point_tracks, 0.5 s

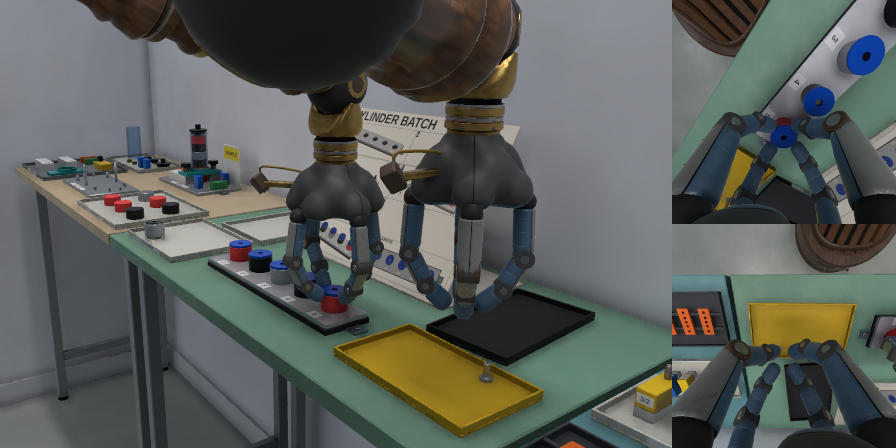R 140 78 704, -1 97 26, 16 -26 95, 23, tips 0 -21 179, 21 0 178, 0 21 178, -21 0 179. L -2 88 908, -1 96 26, -53 -23 82, 36, tips 0 28 178, 28 -1 178, 0 -28 178, -28 0 178. Base. Camera 371, 1 -97 -26
0: (468.8, 187.5, 0.673)
1: (462.9, 301.3, 0.684)
2: (461.6, 287.2, 0.725)
3: (0.000, -0.021, 0.179)
4: (0.021, 0.000, 0.178)
5: (0.000, 0.021, 0.178)
6: (-0.021, 0.000, 0.179)
10: (334.1, 202.8, 0.876)
11: (323.4, 279.0, 0.931)
12: (344.1, 291.1, 0.885)
13: (0.000, 0.028, 0.178)
14: (0.028, -0.001, 0.178)
15: (0.000, -0.028, 0.178)
16: (-0.028, 0.000, 0.178)
base: (0.000, 0.000, 0.000)

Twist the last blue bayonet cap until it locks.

0: (469.0, 187.5, 0.673)
1: (463.0, 301.3, 0.684)
2: (461.6, 287.3, 0.725)
10: (334.1, 203.1, 0.876)
11: (330.2, 280.2, 0.927)
12: (336.8, 290.3, 0.889)
13: (0.000, 0.025, 0.177)
14: (0.025, 0.001, 0.177)
15: (0.000, -0.025, 0.177)
16: (-0.025, 0.000, 0.177)
